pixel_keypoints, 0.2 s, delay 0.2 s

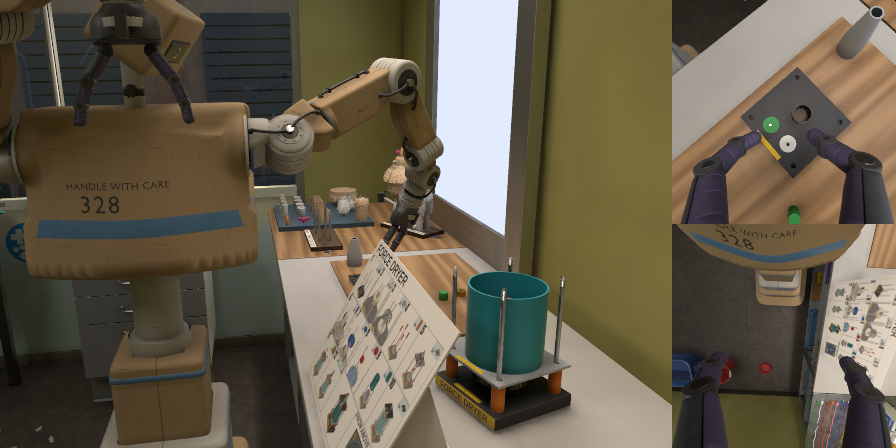R -286 -155 811, 2 97 25, 99 -6 16, 126, tips 0 -74 146, 0 74 147. L 137 71 1506, -33 84 42, 50 -23 83, 53, tips 0 35 146, 0 -34 146. Base. Camera 576, -2 -97 -26

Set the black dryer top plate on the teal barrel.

R291204502246339501352334501 L560497534552545536537557536t500500500i500500500 B500500500
